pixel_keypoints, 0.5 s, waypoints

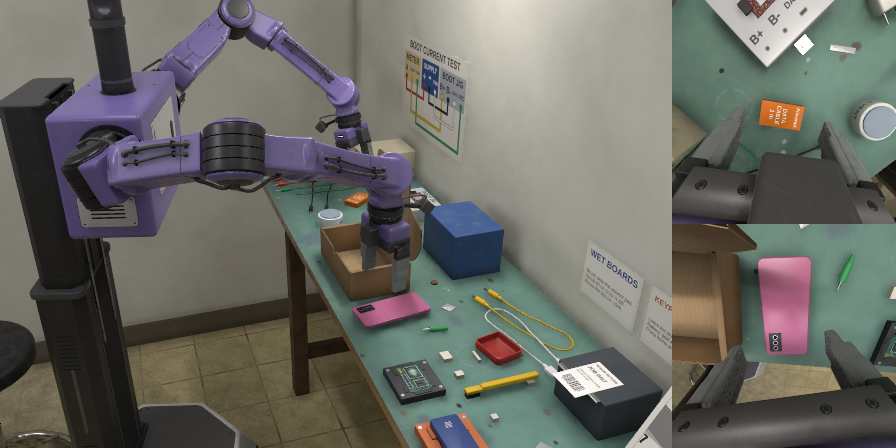R 93 98 1317, 0 89 45, 55 38 -75, 88. L 64 -147 1815, 22 93 30, -59 37 -72, 86. Base. Camera 779, -1 -89 -45

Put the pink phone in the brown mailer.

R556489504542552506568589501 L513354500511427500533409500 B500500500
